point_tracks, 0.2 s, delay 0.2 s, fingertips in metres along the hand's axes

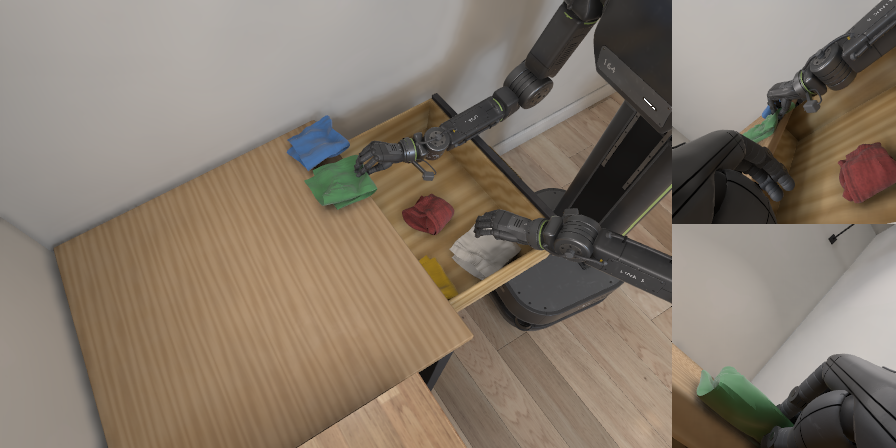R 63 -131 1171, -75 49 44, -61 -25 -75, 0, tips 13 31 106, 18 43 106, 4 44 106, -11 39 103, -23 40 92. L 352 15 1046, -21 30 93, 82 57 0, 30, tips 13 -18 105, 17 -61 105, 3 -61 105, -11 -61 102, -23 -63 92. Base. Camera 1802, -9 -48 -87
0: (397.8, 144.9, 1.118)
1: (362.0, 173.0, 1.178)
2: (357.5, 170.4, 1.163)
3 thumb: (0.013, 0.031, 0.106)
4 index: (0.018, 0.043, 0.106)
5 middle: (0.004, 0.044, 0.106)
6 ring: (-0.011, 0.039, 0.103)
7 little: (-0.023, 0.040, 0.092)
10: (520.4, 212.8, 0.934)
11: (498.6, 236.0, 1.046)
12: (480.7, 223.4, 1.046)
13 thumb: (0.013, -0.018, 0.105)
14 index: (0.017, -0.061, 0.105)
15 middle: (0.003, -0.061, 0.105)
16 ring: (-0.011, -0.061, 0.102)
17 little: (-0.023, -0.063, 0.092)
base: (0.000, 0.000, 0.000)

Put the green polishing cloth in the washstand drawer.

0: (412.8, 136.4, 1.117)
1: (378.3, 165.8, 1.184)
2: (373.6, 163.5, 1.170)
3 thumb: (0.019, 0.074, 0.080)
4 index: (0.015, 0.019, 0.093)
5 middle: (0.004, 0.030, 0.099)
6 ring: (-0.011, 0.039, 0.102)
7 little: (-0.023, 0.041, 0.092)
10: (520.4, 212.8, 0.934)
11: (498.7, 236.0, 1.046)
12: (480.6, 223.3, 1.046)
13 thumb: (0.012, -0.019, 0.105)
16 ring: (-0.011, -0.060, 0.102)
